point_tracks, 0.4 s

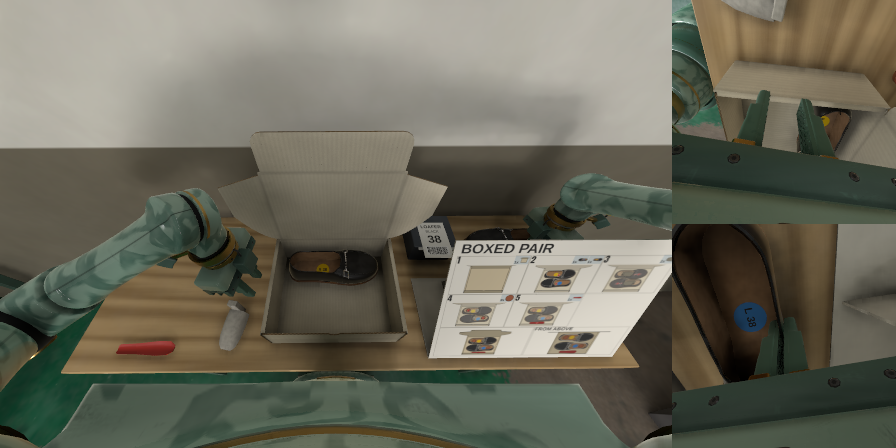R 540 75 633, 1 67 75, 12 74 -66, 3. L -175 122 467, 15 61 78, 13 -79 60, 30. Base. Head 0 53. Camera 1376, 0 -60 -80
0: (557.3, 221.1, 0.543)
1: (523.3, 246.3, 0.640)
2: (528.9, 253.0, 0.625)
10: (219.6, 252.1, 0.374)
11: (255.1, 270.7, 0.482)
12: (246.7, 293.4, 0.452)
base: (0.000, 0.000, 0.000)
head: (0.000, 0.931)

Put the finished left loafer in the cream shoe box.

0: (557.1, 221.3, 0.544)
1: (523.5, 246.6, 0.641)
2: (528.4, 252.6, 0.627)
10: (164.5, 258.4, 0.365)
11: (217.0, 275.2, 0.472)
12: (205.5, 298.7, 0.443)
